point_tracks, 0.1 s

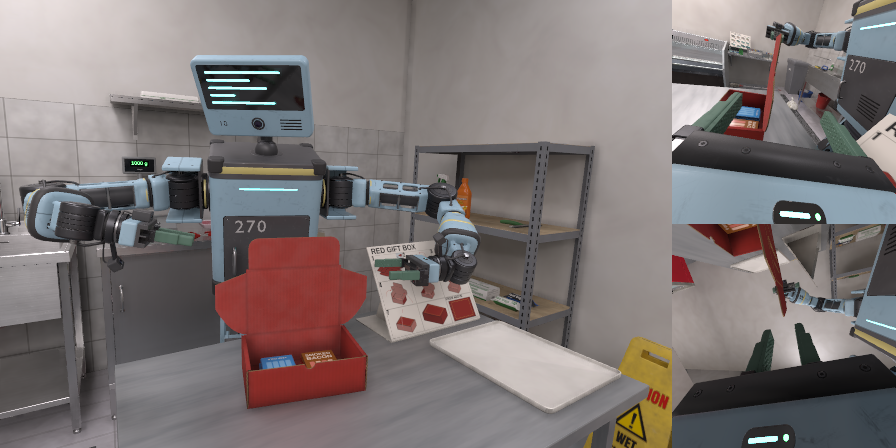R -320 33 829, 93 19 30, -28 -12 95, 31. L 129 115 984, -98 0 -19, -19 -15 97, 110. Base. Camera 480, 3 -99 -16
0: (125.8, 228.1, 0.793)
1: (185.9, 240.1, 0.805)
2: (187.8, 236.4, 0.853)
10: (428.9, 266.9, 1.007)
11: (377.6, 261.8, 1.047)
12: (393.9, 275.0, 0.921)
base: (0.000, 0.000, 0.000)

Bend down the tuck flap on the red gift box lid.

0: (150.8, 232.5, 0.802)
1: (209.8, 244.6, 0.816)
2: (210.2, 240.4, 0.864)
10: (428.9, 267.1, 1.007)
11: (377.7, 261.9, 1.047)
12: (394.0, 275.1, 0.921)
